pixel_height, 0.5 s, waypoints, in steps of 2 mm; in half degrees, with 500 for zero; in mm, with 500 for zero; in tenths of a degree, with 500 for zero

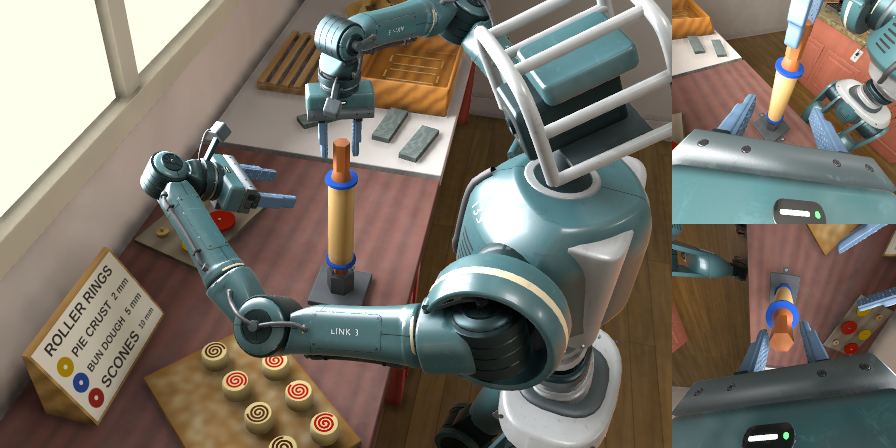R 7 723 1056, 1 100 0, -100 1 -10, 43. L -99 771 1005, 81 43 41, 46 -1 -89, 75. Base. Camera 1917, 0 65 76, 100 0 0

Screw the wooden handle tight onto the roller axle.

R339147597500465500500 L277187573 B500500500
